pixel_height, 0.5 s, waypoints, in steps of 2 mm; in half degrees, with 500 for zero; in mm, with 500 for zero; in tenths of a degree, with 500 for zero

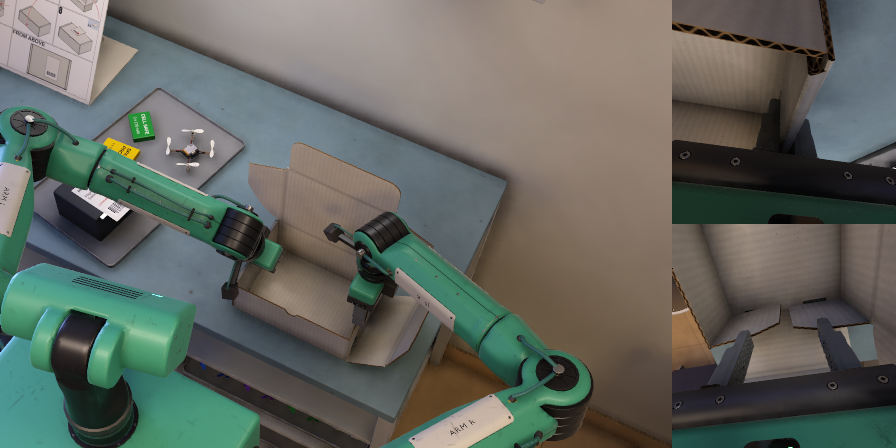R 169 1444 846, -1 100 2, 44 -1 90, 66. L -26 1492 963, 18 91 37, -90 -1 45, 9. Base. Camera 2356, 6 82 57, 100 -8 0

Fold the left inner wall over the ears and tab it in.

R366306451499500500501 L259263420499500499498 B500500501
